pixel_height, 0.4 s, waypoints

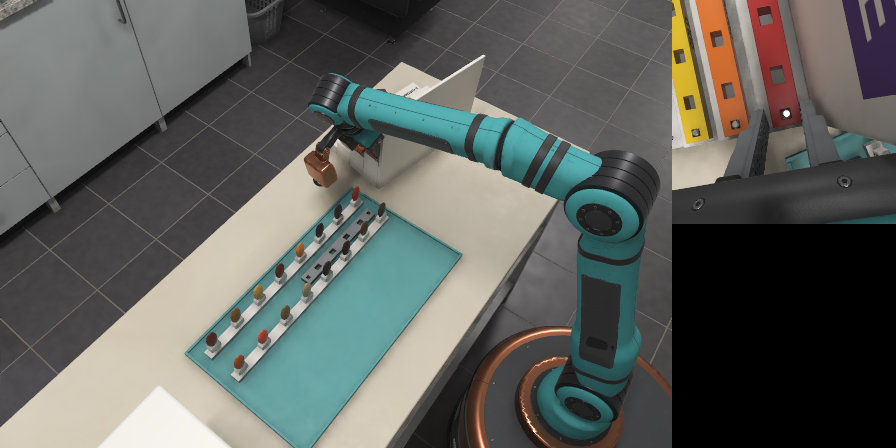R 93 983 923, 43 88 22, 64 -12 -76, 29. Base. Camera 1096, 0 81 58, 100 0 0

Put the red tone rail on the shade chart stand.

R372146121500500500499 B500500500
